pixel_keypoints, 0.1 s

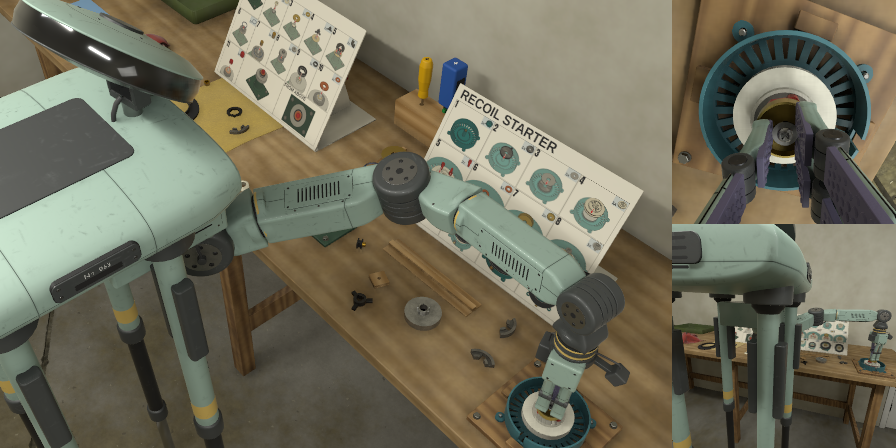R 352 284 1244, 0 70 71, -52 61 -60, 16. Base. Camera 1163, 0 -70 -71

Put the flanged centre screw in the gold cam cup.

R731695500719750499712770501 B500500500
